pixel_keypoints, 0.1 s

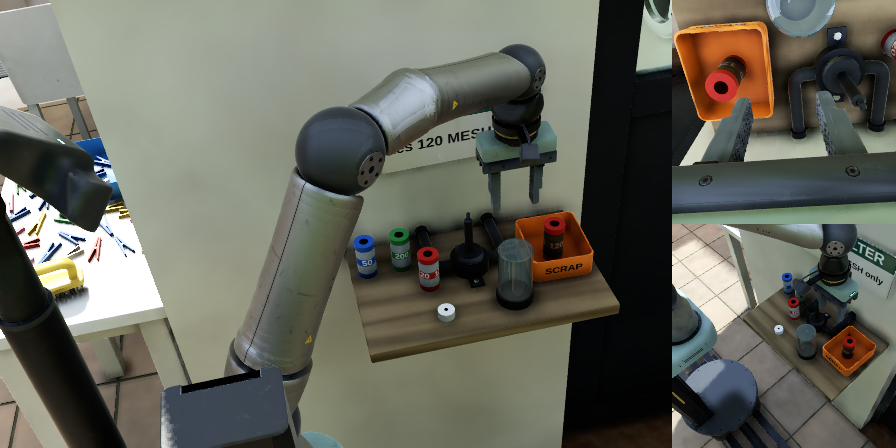R 280 -41 1267, 13 76 63, -98 18 -1, 50. Camera 952, -13 -76 -63

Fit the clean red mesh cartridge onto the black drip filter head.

R645375496667465496624475497
